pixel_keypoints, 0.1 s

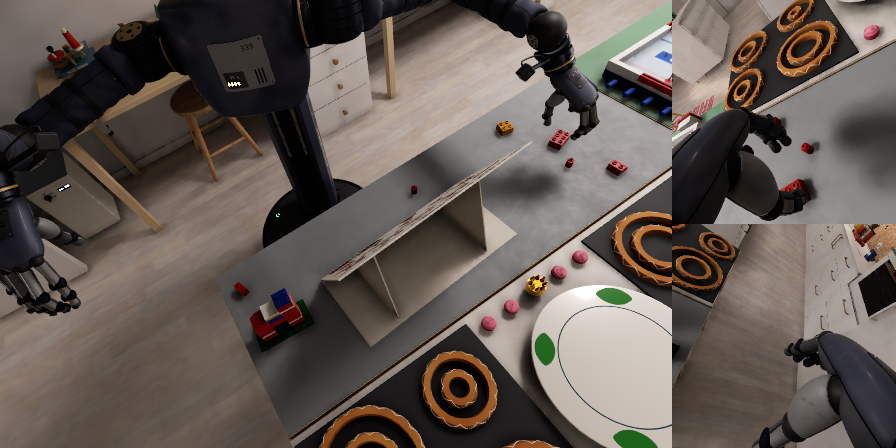R -416 73 598, 17 54 83, 29 78 -56, 96, tips 15 -12 123, 21 106 124, 4 106 125, -13 107 122, -28 104 102. L 529 -227 881, 17 53 83, -70 -52 48, 52, tips 15 -14 124, 24 -80 125, 6 -80 125, -10 -40 66, -21 -39 60. Base. Camera 796, -17 -54 -83

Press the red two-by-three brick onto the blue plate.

R171509500 L742293545712347537738362543t500500500i500500499m500500500r500500499l501500500 B500500500
